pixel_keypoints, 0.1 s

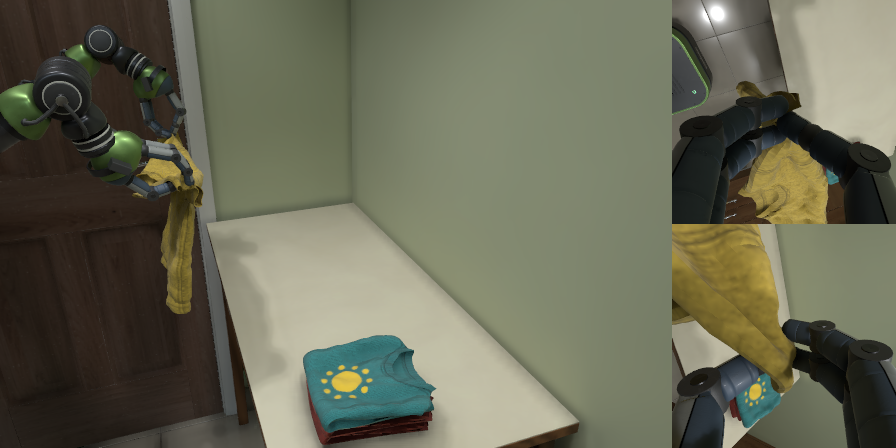R -265 -75 905, 72 27 64, 52 -81 -25, 0, tips 0 -4 141, 12 7 144, -12 6 144. L -392 -218 1239, 28 92 29, 96 -26 -9, 0, tips 0 4 141, 12 -6 145, -12 -4 144. Base. Camera 649, -2 -92 -40

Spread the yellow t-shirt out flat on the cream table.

R282399503347442502352428502t500514492i500487494m500488494 L318288502341361502333365502t500485491i500515492m500513493 B499499500
